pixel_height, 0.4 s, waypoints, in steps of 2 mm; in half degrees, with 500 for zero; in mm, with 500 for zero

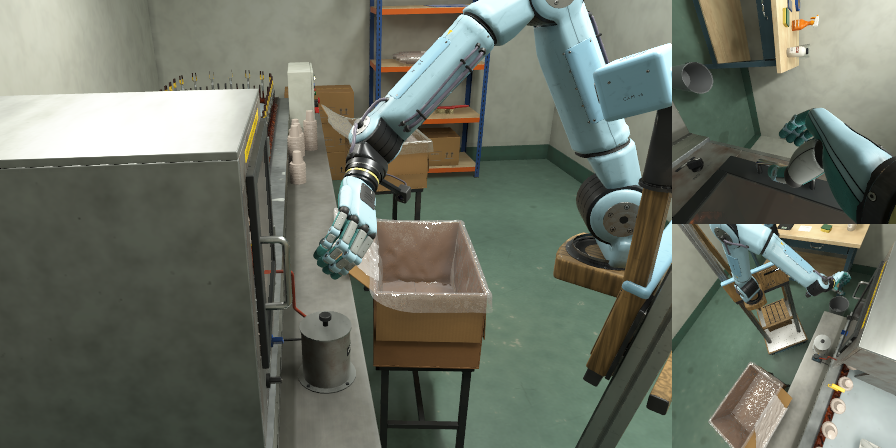R -19 414 788, -66 71 -26, 36 -1 -93, 46, tips 15 17 125, 21 77 125, 4 78 125, -12 78 122, -27 80 109. Camera 1574, -1 41 91, 100 2 0

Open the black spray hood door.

R324263579501494500501i500500500m500499500r500500500
